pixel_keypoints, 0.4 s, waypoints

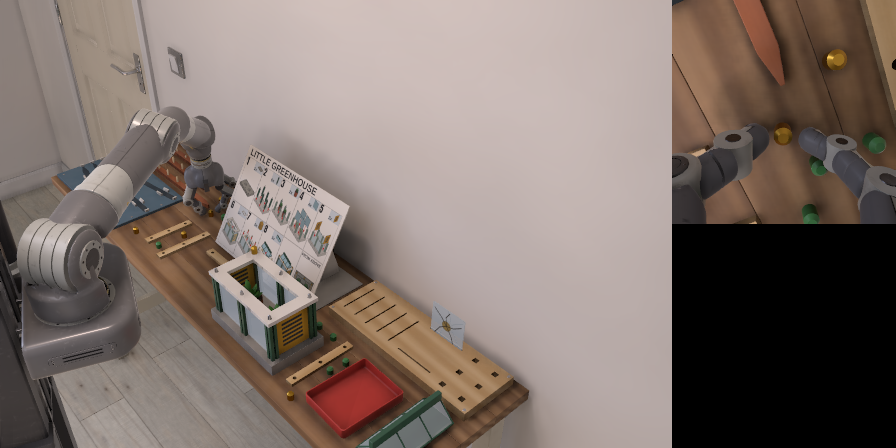R -378 -49 2160, 1 71 70, 97 -19 17, 24, tips 0 -24 176, 30 123 159, 0 22 178, -30 125 157. Camera 2026, -2 -82 -57

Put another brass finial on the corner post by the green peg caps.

R369432502369478502379475501t500506500i500502498m500492499r500500500
